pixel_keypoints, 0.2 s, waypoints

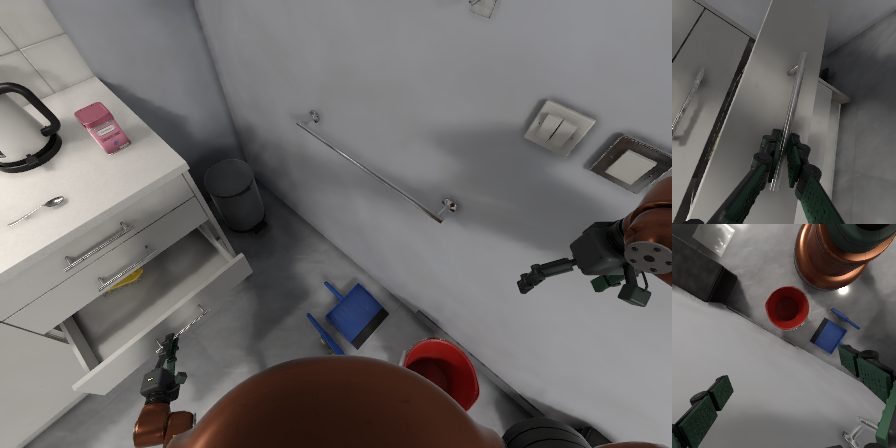R 444 127 633, 0 54 84, -100 2 -2, 138. L -539 385 1037, -22 -56 80, 30 74 60, 11. Camera 1119, 0 -54 -84

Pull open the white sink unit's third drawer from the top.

R761553500758592500681594500 L340754472350701472346696478
